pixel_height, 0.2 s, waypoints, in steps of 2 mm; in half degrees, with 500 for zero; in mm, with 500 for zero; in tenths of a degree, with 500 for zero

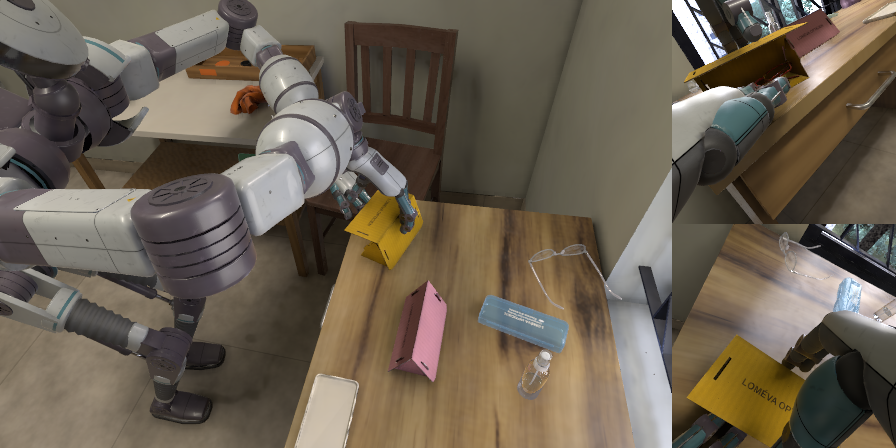R 31 704 723, -14 99 9, 85 17 -50, 118, tips 22 -14 152, 30 119 156, 6 130 154. L -47 843 833, 5 94 -34, -66 29 70, 35, tips 73 -128 91, 37 -178 119, 6 -190 126. Base. Camera 1548, -7 71 70, 100 10 0

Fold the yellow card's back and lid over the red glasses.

R379209421500501502499t499501501i499500499m500498500 L348222347506500508486t500500500i500501500m496517516 B500500500
